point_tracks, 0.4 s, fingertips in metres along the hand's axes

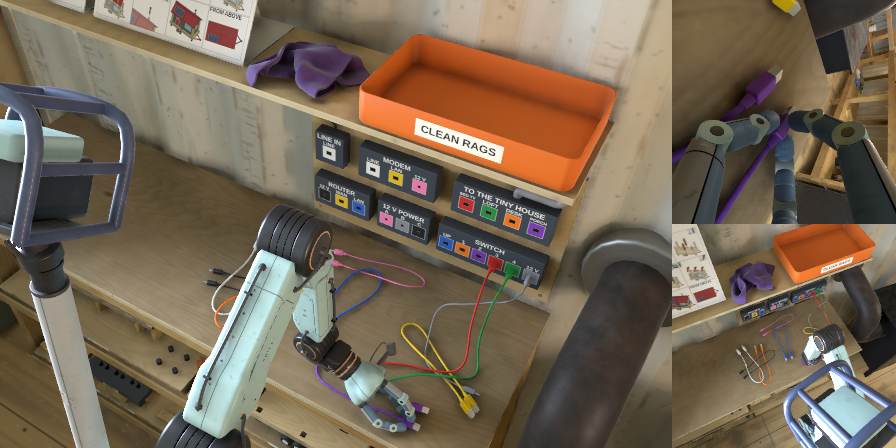R 145 405 1417, 74 67 3, -17 23 -96, 12, tips 0 -13 147, 11 7 147, -14 9 147. Base. Camera 1298, 0 -72 -70
0: (361.8, 378.7, 1.413)
1: (404.8, 413.1, 1.432)
2: (403.7, 420.8, 1.401)
3 thumb: (0.000, -0.013, 0.147)
4 index: (0.011, 0.007, 0.147)
5 middle: (-0.014, 0.009, 0.147)
base: (0.000, 0.000, 0.000)

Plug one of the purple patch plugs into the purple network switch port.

0: (361.8, 379.3, 1.414)
1: (404.5, 415.0, 1.428)
2: (403.9, 419.8, 1.409)
3 thumb: (0.000, -0.004, 0.142)
4 index: (0.000, 0.000, 0.141)
5 middle: (0.000, 0.001, 0.140)
